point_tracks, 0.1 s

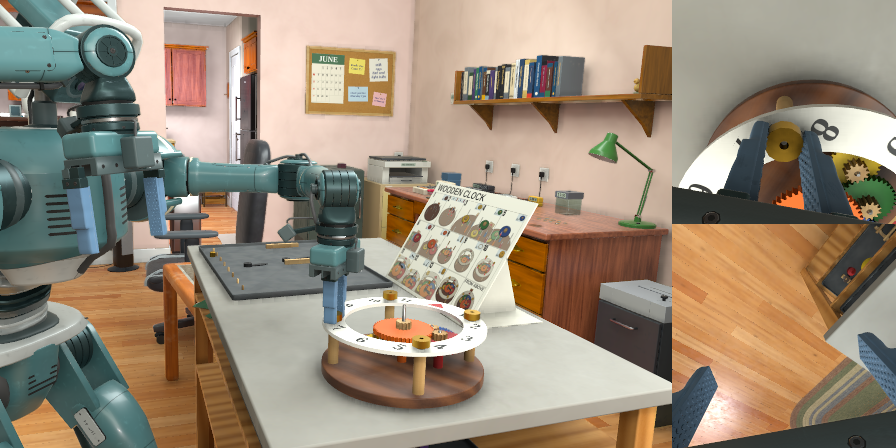R -252 12 703, 9 99 13, 36 -16 92, 110. L -3 149 978, -3 98 17, 38 -15 91, 25. Base. Camera 424, 3 -98 -17
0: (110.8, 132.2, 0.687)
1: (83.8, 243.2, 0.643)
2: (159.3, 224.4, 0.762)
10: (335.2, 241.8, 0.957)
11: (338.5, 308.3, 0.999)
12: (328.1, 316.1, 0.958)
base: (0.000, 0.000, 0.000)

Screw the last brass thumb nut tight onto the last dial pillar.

0: (110.6, 132.4, 0.687)
1: (83.7, 243.3, 0.643)
2: (159.1, 224.5, 0.762)
10: (334.8, 241.8, 0.957)
11: (335.1, 310.3, 0.987)
12: (330.1, 313.8, 0.969)
